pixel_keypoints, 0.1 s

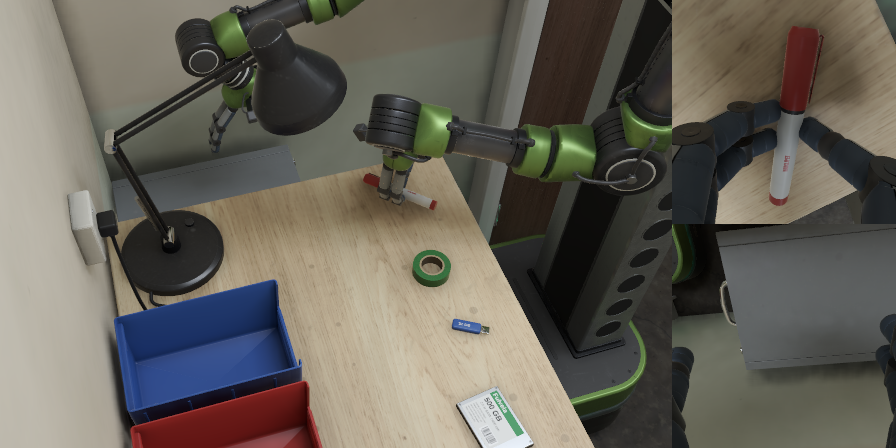R -160 -172 1541, 0 62 78, -96 23 -18, 126, tips 0 -75 146, 12 74 147, -12 74 147. L 106 -59 1402, -4 62 79, 43 -70 57, 11, tips 0 18 144, 12 -10 146, -12 -10 146. Camera 1095, 0 -62 -78

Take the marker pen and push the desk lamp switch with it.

R410294500452353500378376500 L561361473543425473538436476t500479491i500515493m500515493
